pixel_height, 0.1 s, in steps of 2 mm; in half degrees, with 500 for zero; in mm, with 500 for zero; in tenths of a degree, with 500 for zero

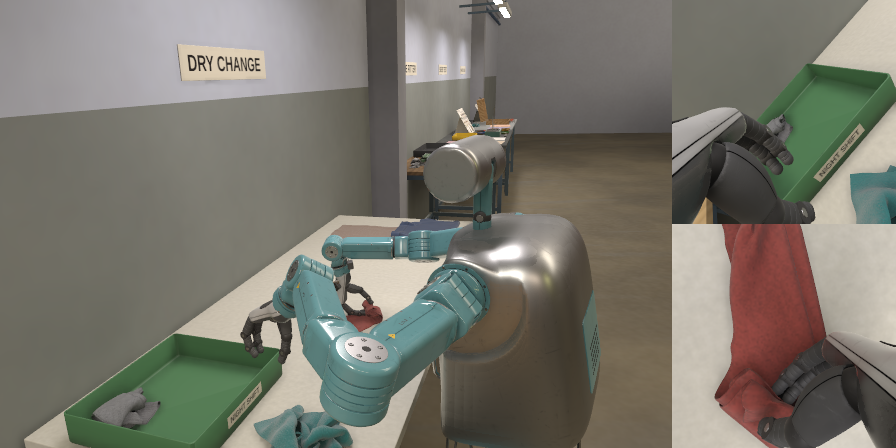R 63 698 1545, 80 60 8, -60 80 -7, 27, tips 15 26 124, 21 67 125, 4 68 126. L -158 518 943, -7 100 5, 85 8 -52, 43, tips 15 -18 124, 21 -75 125, 4 -76 126. Base. Camera 1539, -1 26 96, 100 5 0

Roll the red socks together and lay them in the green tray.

R365305420501500499499t500500500i500500500m500499500 L269352511500500500501t500500500m500501499
